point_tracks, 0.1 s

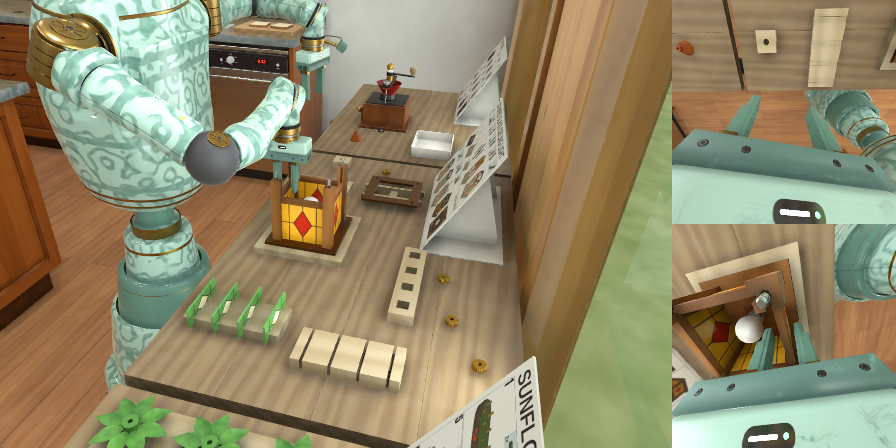R -116 -90 1195, -3 86 51, -97 -16 20, 28. L -66 -381 1470, -1 86 52, -49 45 -75, 64. Base. Camera 1468, 3 -86 -51
0: (284.4, 136.5, 1.133)
1: (295.1, 186.3, 1.190)
2: (275.9, 183.4, 1.200)
10: (311.7, 48.1, 1.408)
11: (304.5, 94.9, 1.438)
12: (319.7, 87.5, 1.502)
base: (0.000, 0.000, 0.000)

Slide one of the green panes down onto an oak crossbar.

0: (284.3, 134.9, 1.131)
1: (295.1, 184.9, 1.188)
2: (275.8, 182.0, 1.198)
10: (311.7, 48.2, 1.408)
11: (304.5, 95.0, 1.438)
12: (319.8, 87.5, 1.502)
